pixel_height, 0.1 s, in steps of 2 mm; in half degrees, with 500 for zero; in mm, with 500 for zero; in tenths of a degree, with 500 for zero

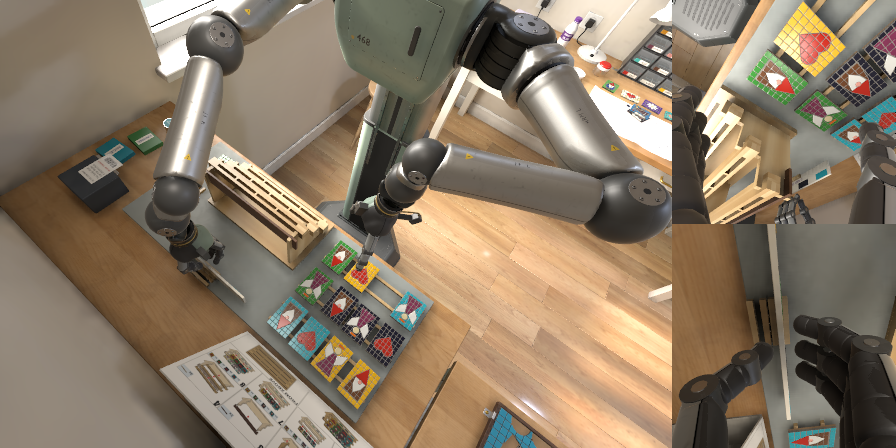R -249 793 337, 4 100 5, 62 -7 78, 18, tips 0 -18 145, 23 17 146, 0 17 146, -23 17 146. L 137 700 375, -18 98 2, -6 1 -100, 126, tips 0 76 145, 23 -74 147, 0 -74 147, -23 -74 147. Base. Camera 1742, 9 86 50, 99 -11 0

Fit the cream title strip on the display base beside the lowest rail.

R203260471499501500499t500500500i500500500m500500500r500500500 L361236521t500500500i500500500m500500500r500500500 B500500500
